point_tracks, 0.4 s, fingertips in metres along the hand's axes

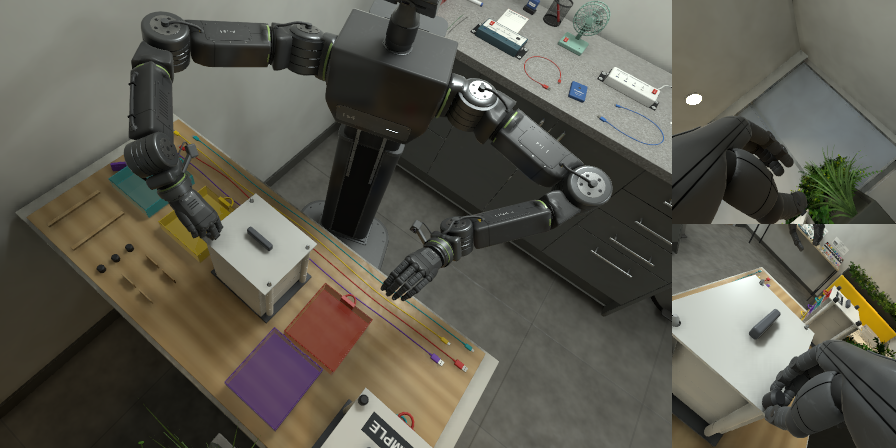R -275 11 867, -14 50 86, 78 59 -21, 9, tips 13 30 104, 20 53 106, 5 49 105, -8 36 47, -18 35 43. L 104 126 797, -71 70 6, 25 17 95, 26, tips 13 -20 104, 17 -59 105, 3 -58 105, -10 -59 102, -23 -61 92. Base. Camera 1010, 14 -50 -85
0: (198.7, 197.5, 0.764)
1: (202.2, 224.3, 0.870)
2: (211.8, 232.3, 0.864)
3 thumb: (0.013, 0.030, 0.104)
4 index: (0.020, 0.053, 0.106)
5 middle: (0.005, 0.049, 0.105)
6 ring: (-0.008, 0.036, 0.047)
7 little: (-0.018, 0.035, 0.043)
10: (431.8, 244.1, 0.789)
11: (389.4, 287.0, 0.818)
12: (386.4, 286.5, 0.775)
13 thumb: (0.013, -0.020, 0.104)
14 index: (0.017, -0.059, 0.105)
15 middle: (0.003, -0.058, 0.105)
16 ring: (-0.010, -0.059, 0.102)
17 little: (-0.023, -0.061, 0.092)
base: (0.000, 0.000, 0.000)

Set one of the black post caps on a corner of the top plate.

0: (199.3, 199.2, 0.769)
1: (204.2, 226.8, 0.874)
2: (210.8, 232.3, 0.870)
3 thumb: (0.015, 0.042, 0.100)
4 index: (0.019, 0.044, 0.103)
5 middle: (0.005, 0.045, 0.103)
10: (432.0, 244.0, 0.789)
11: (389.5, 286.9, 0.819)
12: (386.5, 286.4, 0.775)
